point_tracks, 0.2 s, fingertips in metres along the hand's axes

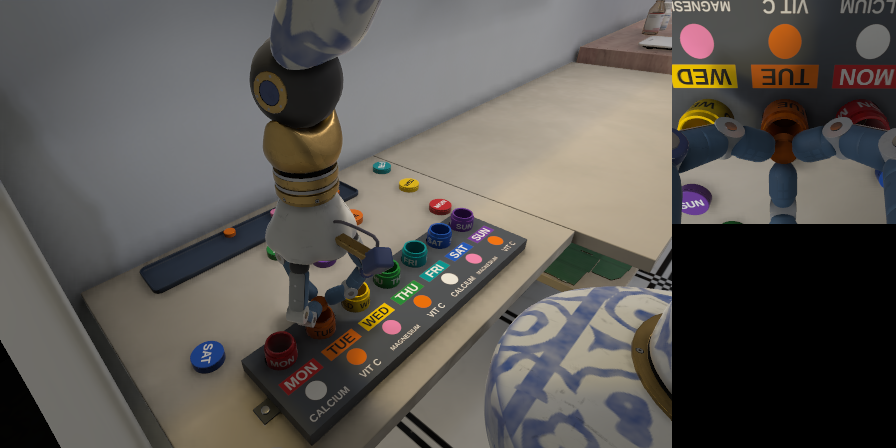R -20 92 472, 5 82 56, -97 17 -16, 14, tips 0 -15 132, 13 7 132, -13 7 132. Base. Camera 395, -5 -83 -56
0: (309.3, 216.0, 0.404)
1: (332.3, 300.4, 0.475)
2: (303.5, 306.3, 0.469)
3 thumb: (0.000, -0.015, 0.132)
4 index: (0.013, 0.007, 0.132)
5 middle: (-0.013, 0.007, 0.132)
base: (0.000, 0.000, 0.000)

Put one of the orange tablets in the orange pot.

0: (309.9, 223.7, 0.409)
1: (326.9, 307.4, 0.479)
2: (310.0, 310.9, 0.475)
3 thumb: (0.000, -0.014, 0.131)
4 index: (0.010, 0.005, 0.130)
5 middle: (-0.009, 0.005, 0.130)
